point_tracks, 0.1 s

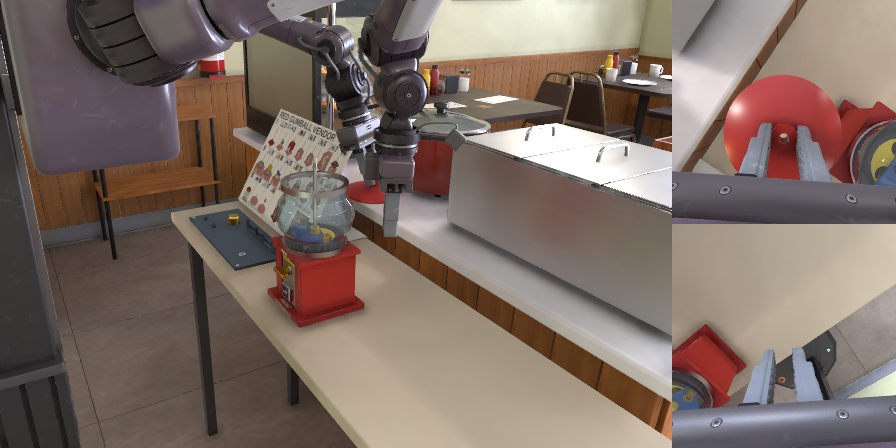R 85 3 900, -4 93 36, -3 36 -93, 16. L 79 -98 1223, 29 93 22, -51 34 -79, 24. Base. Camera 618, 1 -92 -39
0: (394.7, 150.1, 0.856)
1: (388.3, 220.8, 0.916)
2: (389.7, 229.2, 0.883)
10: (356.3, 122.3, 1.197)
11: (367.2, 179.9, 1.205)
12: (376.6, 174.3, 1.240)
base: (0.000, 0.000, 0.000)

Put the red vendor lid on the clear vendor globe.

0: (394.6, 150.0, 0.856)
1: (388.2, 220.8, 0.916)
2: (389.6, 229.2, 0.883)
10: (347.1, 99.5, 1.172)
11: (360.8, 157.1, 1.190)
12: (365.4, 154.8, 1.206)
